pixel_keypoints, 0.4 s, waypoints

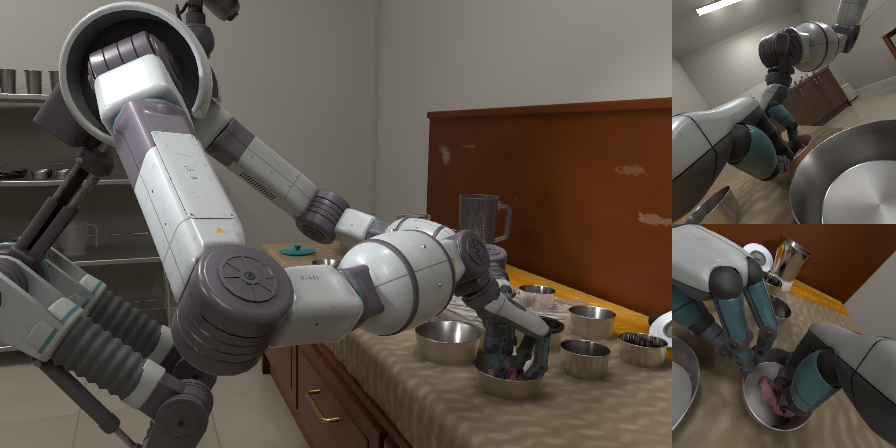R 318 272 1031, 0 98 22, 100 1 -5, 0, tips 19 39 152, 29 57 153, 6 57 153. L 308 230 1102, -4 87 -50, 3 50 86, 0, tips 20 -50 153, 30 -62 155, 5 -63 155. Base. Camera 1012, 1 -99 -16

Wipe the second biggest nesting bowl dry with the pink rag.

R676628528666719528677720528t505526491i499485493m501494497 L654594500659683501661679501t502495499i500505498m500503499 B500500500
